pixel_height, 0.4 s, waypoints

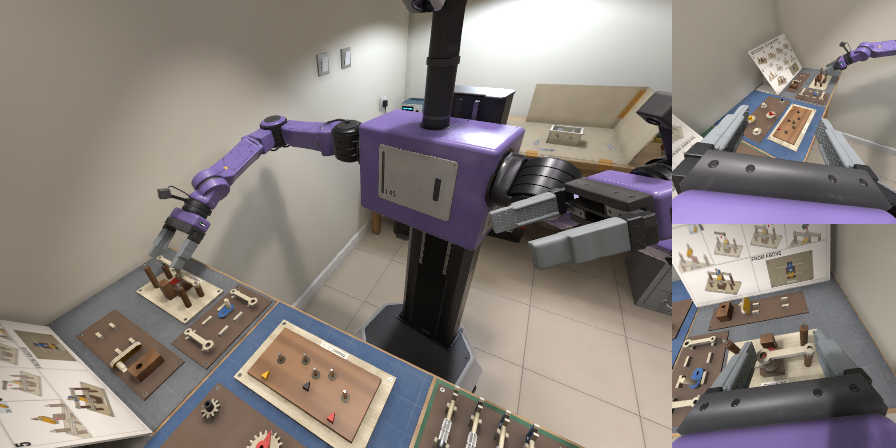R -443 453 549, -45 54 -72, -85 0 53, 81. L 191 211 266, -95 32 0, 10 29 95, 94. Base. Camera 537, -4 57 82, 100 7 0

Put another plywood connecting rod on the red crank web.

R166259079500500500490 L520233326 B500500500
